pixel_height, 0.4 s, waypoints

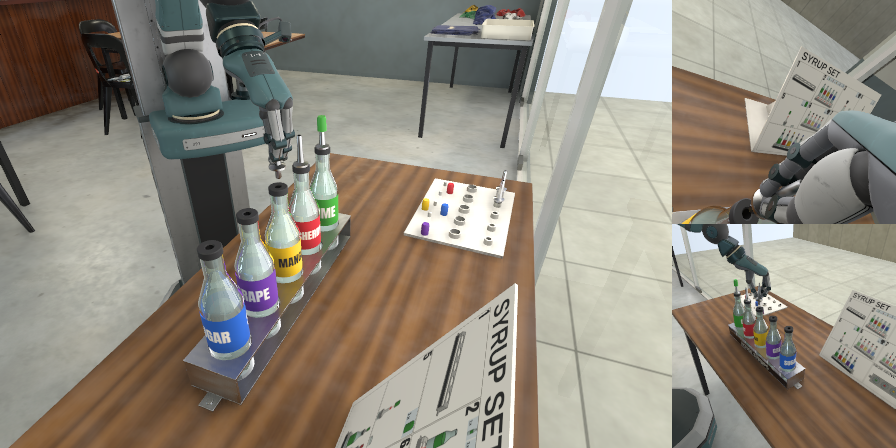R -89 227 554, 0 100 0, 48 0 -88, 0, tips 15 38 124, 24 51 125, 6 56 125. Base. Camera 506, 0 54 84, 100 1 0

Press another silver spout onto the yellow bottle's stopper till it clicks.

R274154275500500500500t500508497i499496498m500493497 B500500500
